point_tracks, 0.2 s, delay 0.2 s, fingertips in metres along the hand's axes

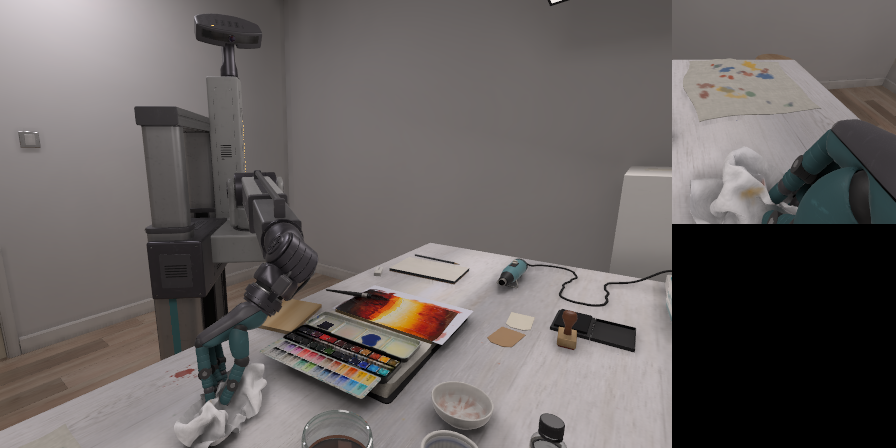R -170 251 531, 7 96 -25, -99 3 -12, 0, tips 16 41 123, 21 61 122, 4 50 124, -12 47 120, -28 50 106. Camera 383, 0 -98 -20
0: (220.7, 309.7, 0.562)
1: (226.5, 392.9, 0.532)
2: (212.5, 394.2, 0.530)
3 thumb: (0.016, 0.041, 0.123)
4 index: (0.021, 0.061, 0.122)
5 middle: (0.004, 0.050, 0.124)
6 ring: (-0.012, 0.047, 0.120)
7 little: (-0.028, 0.050, 0.106)

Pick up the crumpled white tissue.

0: (225.2, 288.9, 0.561)
1: (231.3, 371.0, 0.532)
2: (217.3, 372.3, 0.529)
3 thumb: (0.015, 0.043, 0.122)
4 index: (0.021, 0.056, 0.121)
5 middle: (0.004, 0.048, 0.123)
